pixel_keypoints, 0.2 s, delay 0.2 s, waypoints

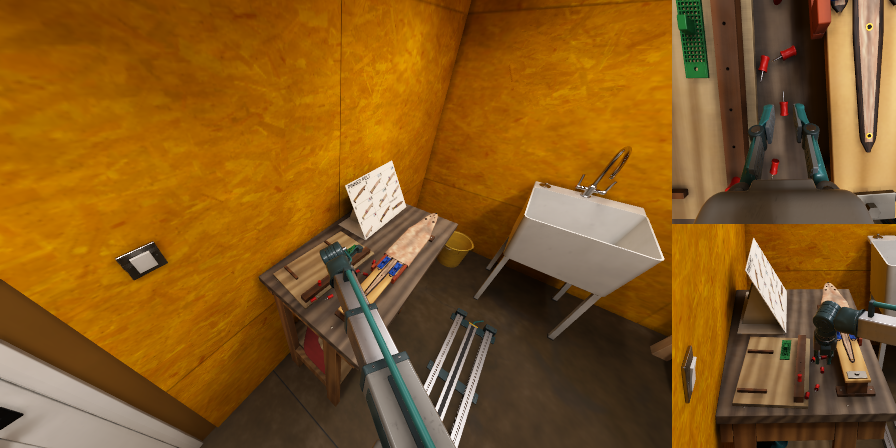R 59 219 907, 30 52 80, 71 44 -55, 24. Base. Camera 788, 0 -79 -62

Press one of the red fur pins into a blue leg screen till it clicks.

R505571525510582521517591522 B499500500
